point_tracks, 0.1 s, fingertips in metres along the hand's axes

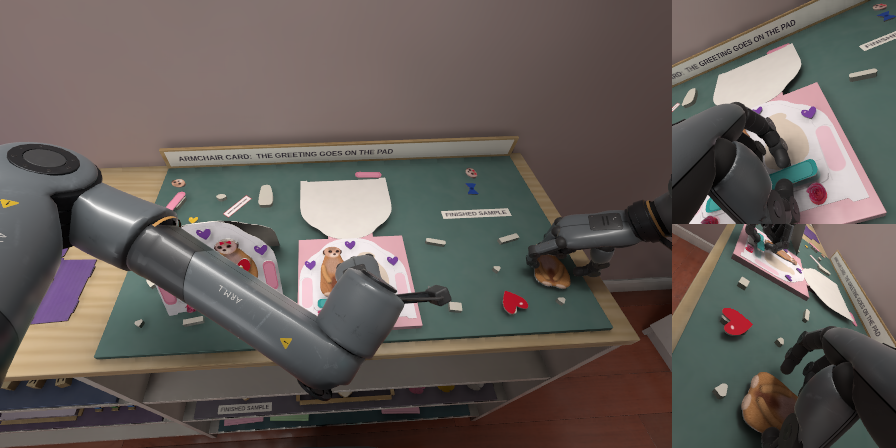R 401 77 601, -3 63 78, -94 -27 19, 37, tips 17 10 114, 27 83 115, 6 44 75, -13 40 66. L 66 127 564, 24 61 76, 23 72 -65, 3, tips 17 -31 108, 25 -57 109, 6 -44 68, -13 -42 60. Base. Camera 553, 0 -63 -77
0: (596.0, 224.1, 0.508)
1: (570.9, 270.1, 0.596)
2: (537.3, 260.7, 0.607)
3 thumb: (0.017, 0.010, 0.114)
4 index: (0.027, 0.083, 0.115)
5 middle: (0.006, 0.044, 0.075)
6 ring: (-0.013, 0.040, 0.066)
10: (360.7, 260.2, 0.473)
11: (375.6, 302.7, 0.557)
12: (371.5, 291.1, 0.572)
13 thumb: (0.017, -0.031, 0.108)
14 index: (0.025, -0.057, 0.109)
15 middle: (0.006, -0.044, 0.068)
16 ring: (-0.013, -0.042, 0.060)
base: (0.000, 0.000, 0.000)

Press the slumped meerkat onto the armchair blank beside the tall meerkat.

0: (592.8, 227.3, 0.515)
1: (568.6, 272.4, 0.602)
2: (535.1, 263.0, 0.613)
3 thumb: (0.017, 0.009, 0.114)
10: (361.8, 261.3, 0.481)
11: (376.0, 302.8, 0.564)
12: (372.7, 292.7, 0.577)
13 thumb: (0.018, -0.034, 0.107)
14 index: (0.025, -0.054, 0.107)
